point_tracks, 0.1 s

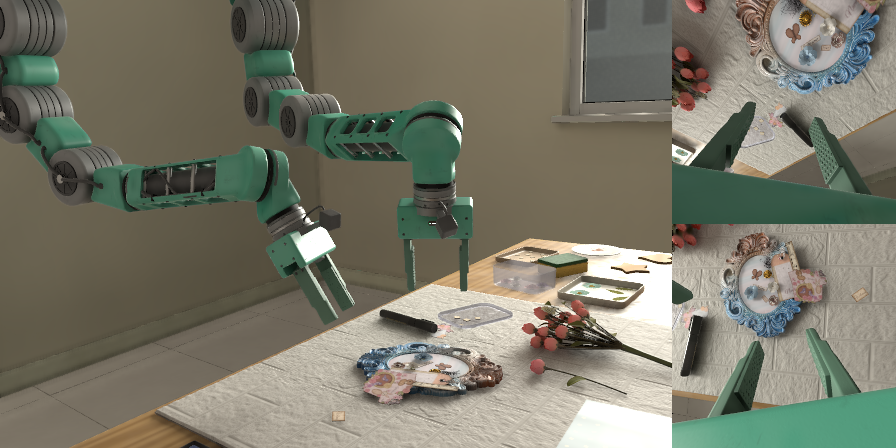R 5 134 965, 50 86 -4, -41 20 -89, 55. L 161 97 1013, 8 94 33, -98 1 21, 70. Base. Camera 1161, -5 -98 -19
0: (298.9, 243.2, 0.970)
1: (348.1, 304.2, 0.998)
2: (328.3, 320.0, 0.932)
10: (434.2, 212.6, 0.973)
11: (408.0, 283.7, 1.023)
12: (465.5, 284.2, 1.004)
base: (0.000, 0.000, 0.000)

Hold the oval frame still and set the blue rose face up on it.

done
